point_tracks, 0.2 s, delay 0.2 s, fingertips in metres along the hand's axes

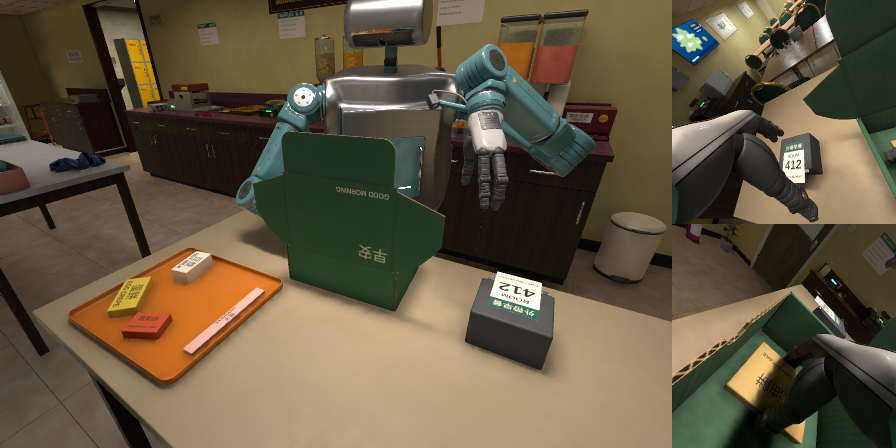R 89 108 760, 4 89 45, 87 19 -46, 82, tips 15 -2 125, 21 95 126, 4 95 125. L 259 -63 599, 3 89 45, 2 -45 89, 96, tips 15 12 123, 21 -106 124, 4 -106 125. Base. Camera 458, -3 -89 -45
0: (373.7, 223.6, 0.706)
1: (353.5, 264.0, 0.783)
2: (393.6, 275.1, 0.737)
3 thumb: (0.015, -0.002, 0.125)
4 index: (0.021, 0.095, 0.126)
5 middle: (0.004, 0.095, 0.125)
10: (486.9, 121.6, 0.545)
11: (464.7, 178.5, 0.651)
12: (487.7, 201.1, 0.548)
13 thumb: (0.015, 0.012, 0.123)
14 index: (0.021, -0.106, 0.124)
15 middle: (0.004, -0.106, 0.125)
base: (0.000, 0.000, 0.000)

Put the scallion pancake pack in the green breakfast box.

0: (372.9, 219.6, 0.702)
1: (351.8, 260.2, 0.781)
2: (393.9, 271.9, 0.732)
3 thumb: (0.015, -0.004, 0.125)
4 index: (0.021, 0.098, 0.126)
5 middle: (0.004, 0.098, 0.125)
10: (487.0, 121.6, 0.545)
11: (464.8, 178.5, 0.651)
12: (487.8, 201.2, 0.547)
